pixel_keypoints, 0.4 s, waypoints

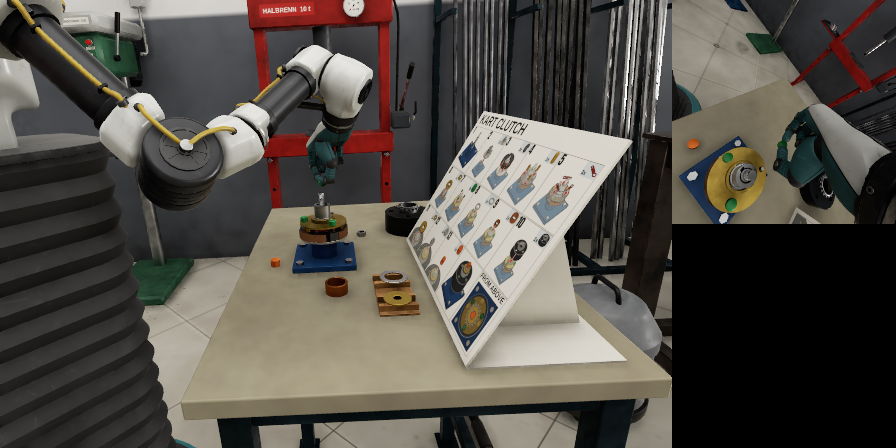R -26 -78 844, 5 95 32, -40 -28 87, 2, tips 18 34 106, 18 58 108, 7 45 63, -10 42 56, -22 42 51. Base. Camera 1185, -5 -94 -32

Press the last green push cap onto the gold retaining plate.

R493380482498472488493470479t502516491i504484489m500499500r500500501l500500500 B500500500
